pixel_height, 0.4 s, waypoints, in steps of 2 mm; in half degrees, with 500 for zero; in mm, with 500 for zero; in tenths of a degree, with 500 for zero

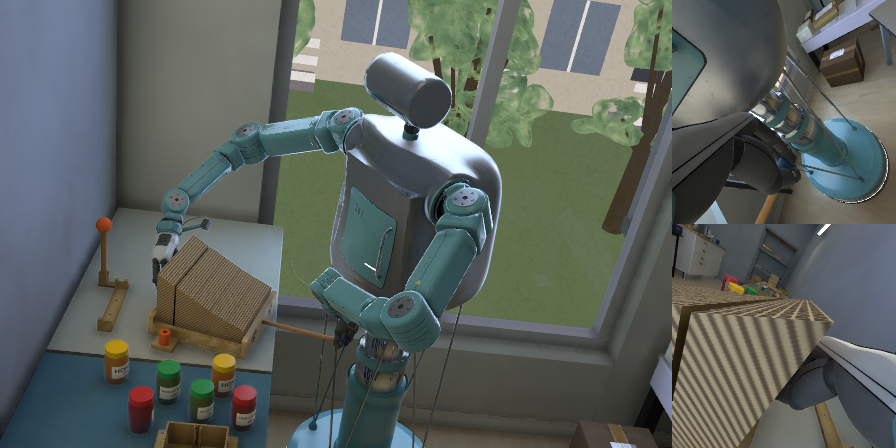R -273 1107 1644, 17 94 -28, -28 -23 -93, 0, tips 14 41 124, 21 51 125, 4 50 125. L 178 1118 1519, -7 100 2, -61 -3 -79, 13, tips 16 -32 124, 22 -54 125, 5 -66 126. Base. Camera 1941, 7 46 88, 99 -14 0

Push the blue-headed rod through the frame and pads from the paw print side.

R169287417500499499500t501504499i500498499m500500500 L338339412500500502487t497488496i499511496m500509496 B500500500
